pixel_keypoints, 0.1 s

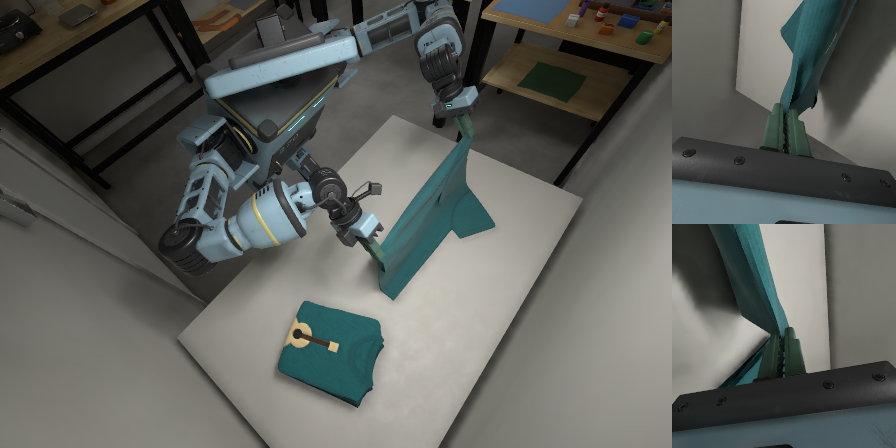R 96 70 742, 55 68 48, 57 12 -81, 4. L 365 -252 885, 55 68 49, -57 -12 81, 4. Base. Camera 1726, -13 -50 -86

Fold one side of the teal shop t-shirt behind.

R513490500538542496542544503 L614307500627364496633362504 B500500500
